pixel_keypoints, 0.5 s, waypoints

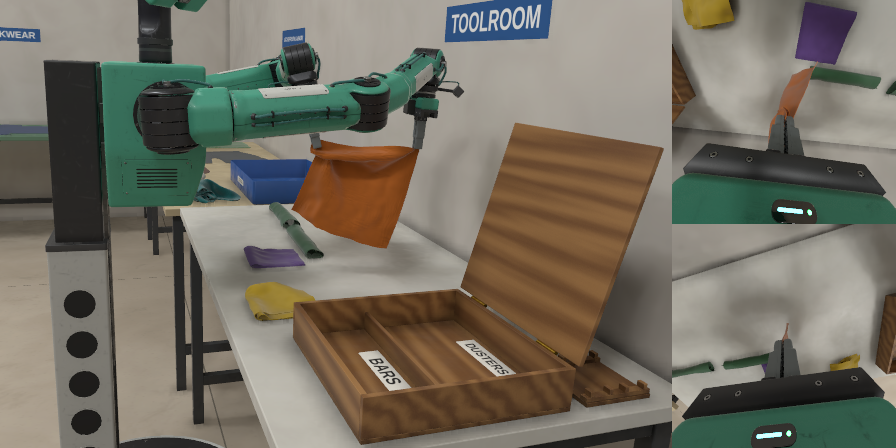R 214 -209 1686, -9 97 23, 24 24 -94, 2. L -50 -204 1619, 20 94 29, -24 -24 94, 2. Base. Camera 1378, 4 -97 -24

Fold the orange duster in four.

R585311500577379502582381498 L468306499477377497478378501
